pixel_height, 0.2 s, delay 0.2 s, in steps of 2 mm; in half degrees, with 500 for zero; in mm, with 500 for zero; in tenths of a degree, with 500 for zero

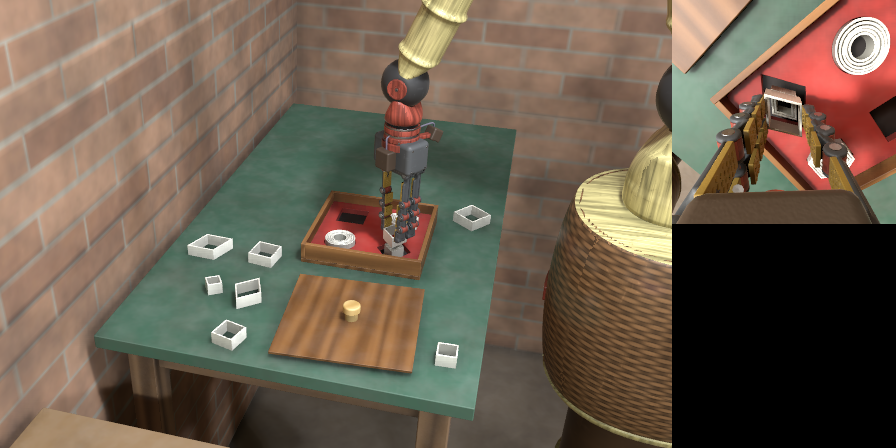R 129 725 1271, 0 100 0, -64 0 76, 36. Base. Camera 1601, 1 50 87, 100 -2 0

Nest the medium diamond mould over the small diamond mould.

R394228433500500500492 B500500500
